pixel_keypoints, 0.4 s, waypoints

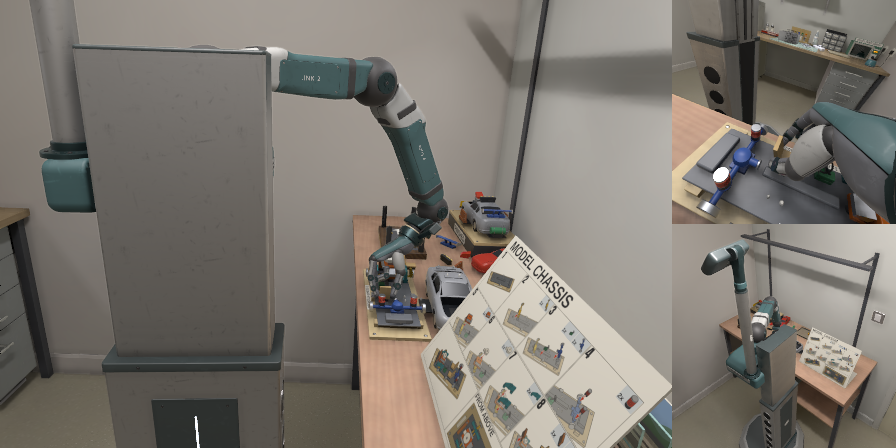R 116 161 1075, -4 98 -17, -100 -4 3, 11, tips 14 30 124, 16 66 125, 6 45 63. Base. Camera 539, 3 -95 -32

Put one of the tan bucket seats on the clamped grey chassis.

R549525500556600500540599500t500495500i499505500m500500500 B499500500
